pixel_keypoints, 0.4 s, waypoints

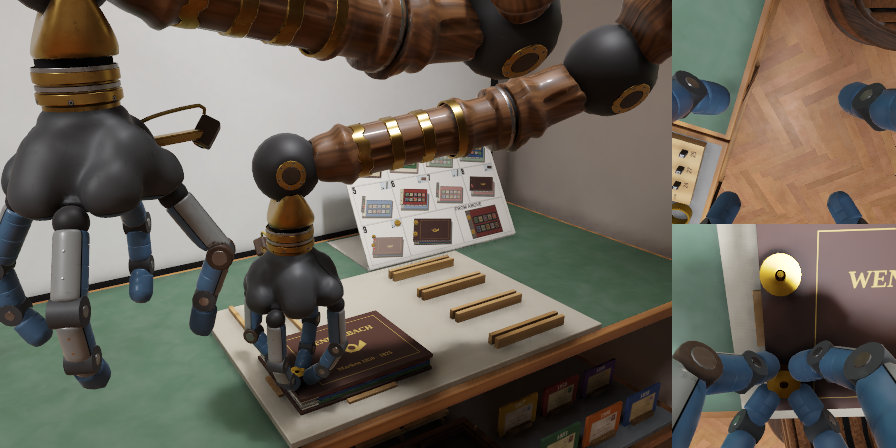R -53 198 776, 2 94 34, 95 8 -30, 17, tips 0 -19 178, 19 0 177, 0 18 177, -18 0 178. L -183 82 482, 3 94 34, 100 -5 6, 114, tips 0 67 179, 66 0 179, 0 -66 179, -66 0 179. Base. Camera 506, -2 -94 -34

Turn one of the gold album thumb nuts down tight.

R456597501458710506463722495t500513492i482500489m500482489r520499488 L261439500367636500201649499t500500500i500500500m500500500r500500500 B500500500
